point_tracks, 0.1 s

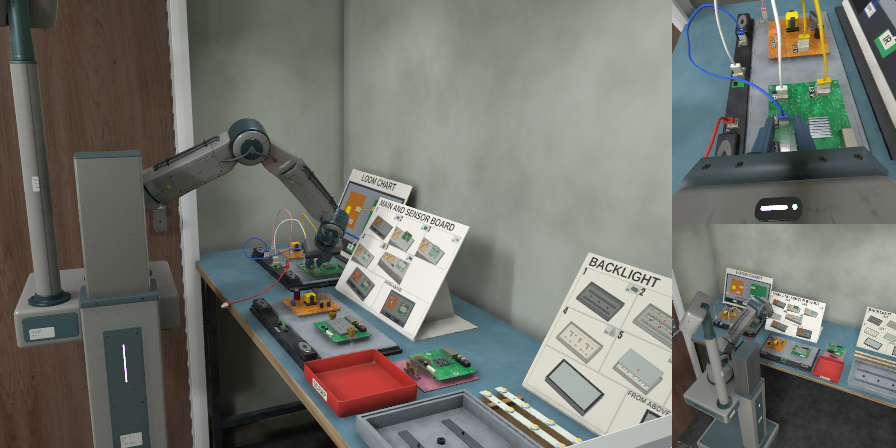R -69 120 1927, -30 55 78, 91 -10 41, 27. Base. Camera 1431, 0 -97 -23
0: (323.6, 241.6, 1.833)
1: (305.5, 262.9, 1.917)
2: (319.5, 261.1, 1.936)
base: (0.000, 0.000, 0.000)

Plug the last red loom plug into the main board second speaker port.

0: (323.7, 238.1, 1.823)
1: (305.7, 259.8, 1.907)
2: (319.7, 258.1, 1.926)
